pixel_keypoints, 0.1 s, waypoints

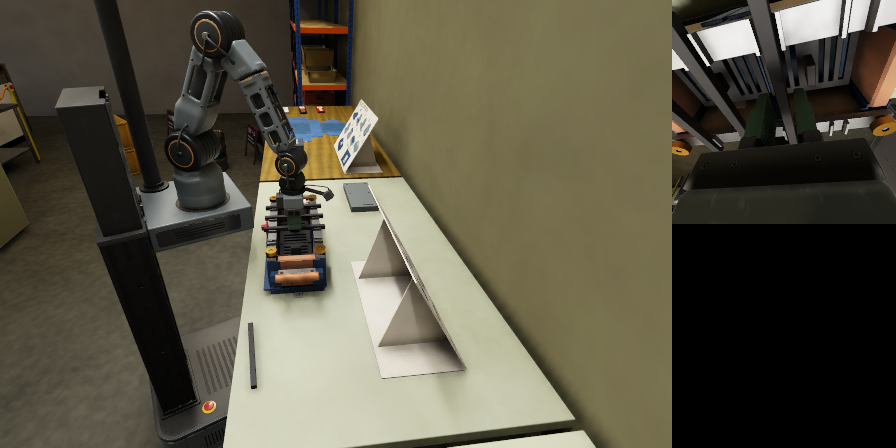R -121 -4 1051, -1 86 51, 12 51 -85, 24. Base. Camera 682, 2 -86 -51

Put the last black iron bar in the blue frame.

R454437479456487485456501475 B501500500
